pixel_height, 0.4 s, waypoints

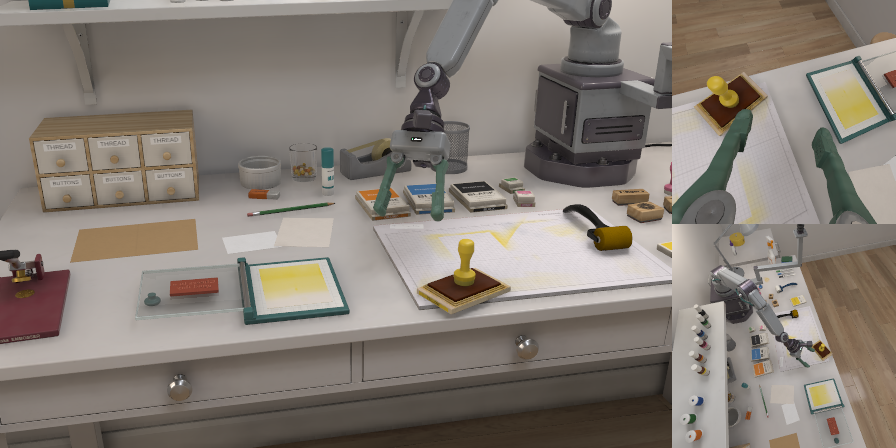R 106 418 1031, -21 77 -61, -92 5 39, 75. Camera 525, -1 40 92, 100 1 0

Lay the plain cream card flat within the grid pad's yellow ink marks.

R382207094506534502506
